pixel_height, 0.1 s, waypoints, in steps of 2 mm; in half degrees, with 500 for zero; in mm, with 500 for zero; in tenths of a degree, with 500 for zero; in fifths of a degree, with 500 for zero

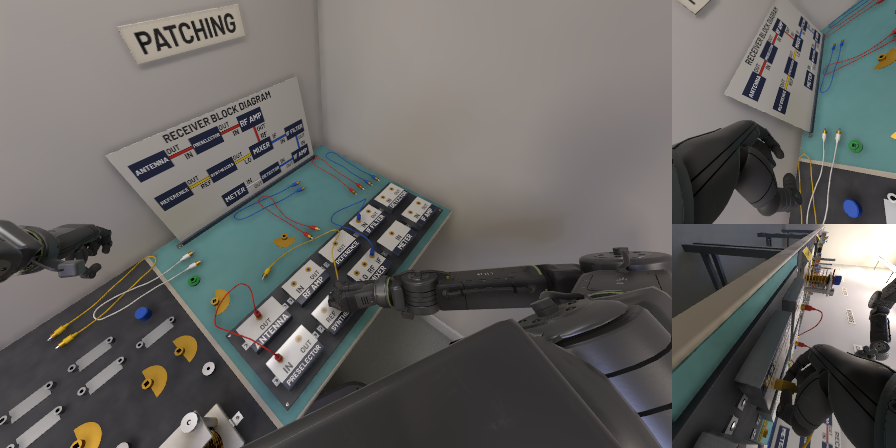R 5 562 251, -50 57 65, -82 -7 -57, 0, tips 11 35 88, 15 52 91, 5 38 52, -9 36 47, -18 35 43. L -435 398 233, -17 98 -2, 11 0 -99, 12, tips 14 -22 90, 14 -57 91, 5 -37 63, -8 -33 56, -18 -32 50. Base. Head -22 51. Camera 1452, 0 78 63, 100 0 0

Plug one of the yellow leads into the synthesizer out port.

R336288444500500498500t509524478i508468473m500500501r500500500l501499501 L102260527500500500501t500501500i500499500m500500501r500500499l499499499 B500499500
